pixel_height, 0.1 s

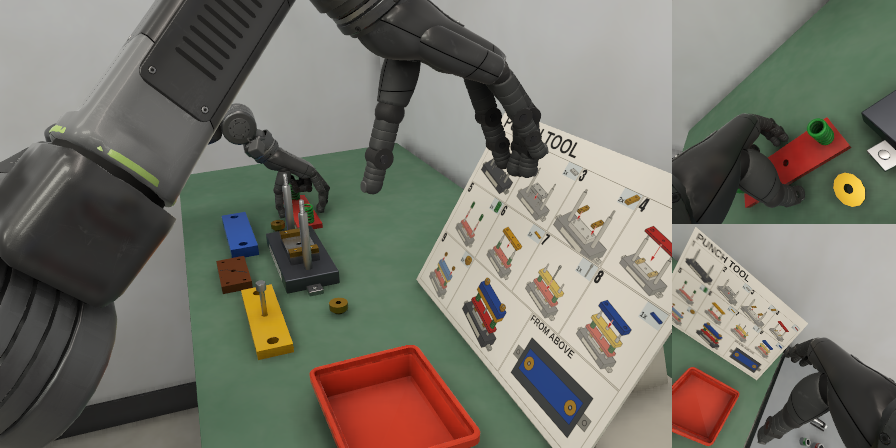R 74 155 450, 0 100 0, 96 0 27, 96, tips 15 -12 123, 21 106 124, 4 106 125, -13 107 122, -28 104 102. L -109 468 1161, 0 100 0, -97 0 -26, 67, tips 15 -6 125, 23 -87 126, 6 -88 125, -10 -40 66, -21 -39 59. Base. Camera 483, -3 40 92, 100 7 0

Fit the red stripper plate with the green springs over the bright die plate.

R442167328 L300208014500500500489t500493500i500507500m500508500r499500500l500500500 B500500500
